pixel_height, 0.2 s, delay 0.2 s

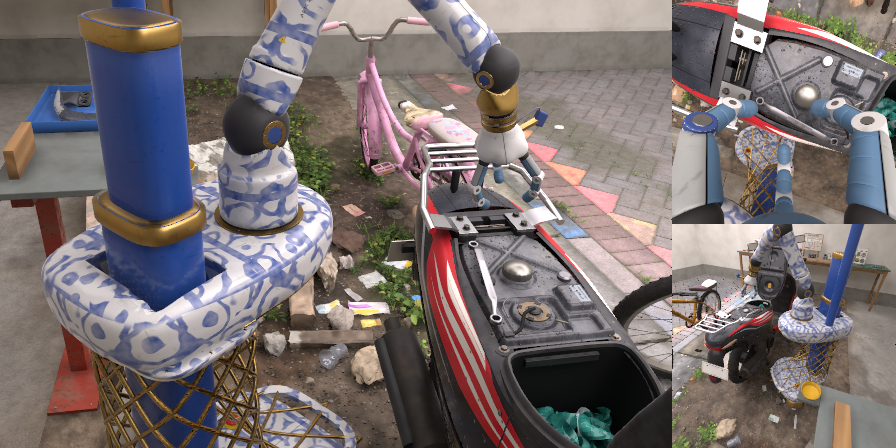R 322 532 1089, 24 95 20, 1 20 -98, 68, tips 0 -41 144, 37 21 145, -37 21 145. Base. Camera 705, 1 49 87, 100 -3 0

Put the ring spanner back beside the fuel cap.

R520162230491504471501t500499501i500500501m500500501
